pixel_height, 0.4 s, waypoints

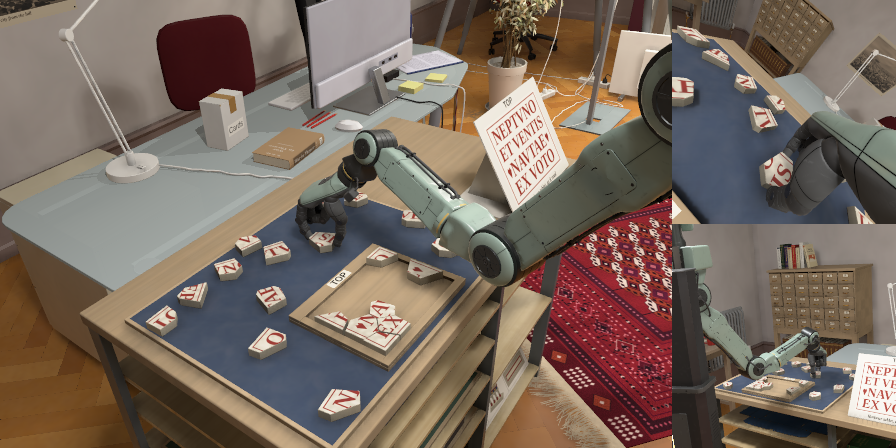R -70 740 1087, 0 100 0, -90 0 43, 32, tips 19 21 148, 19 91 150, 8 52 81, -13 48 73. Base. Camera 777, -3 55 84, 100 5 0

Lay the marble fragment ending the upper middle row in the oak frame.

R323222075500508500485t501518497i502482497m500500496r500502496 B500500500
